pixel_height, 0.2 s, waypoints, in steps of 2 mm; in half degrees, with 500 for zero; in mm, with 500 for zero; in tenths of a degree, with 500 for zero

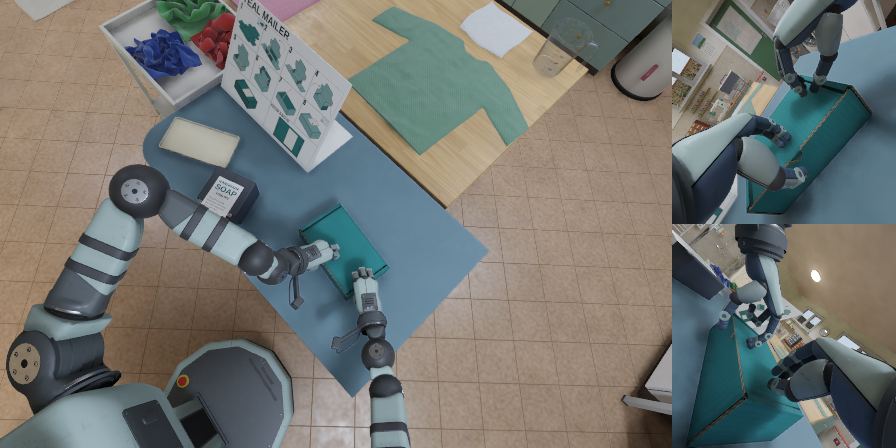R 102 864 164, -6 81 58, -8 -58 81, 3, tips 13 32 104, 18 47 105, 3 47 105, -10 48 102. L 19 879 210, 12 99 8, -84 14 -52, 40, tips 13 -13 104, 20 -66 105, 5 -65 105, -8 -34 56. Base. Camera 1814, 5 94 33, 100 -6 0

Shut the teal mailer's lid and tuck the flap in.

R356278470500500500501t500499500i500500500m500500500r500500500 L322260467500500501499t500499500i500501500m500500500r500500499 B500500500
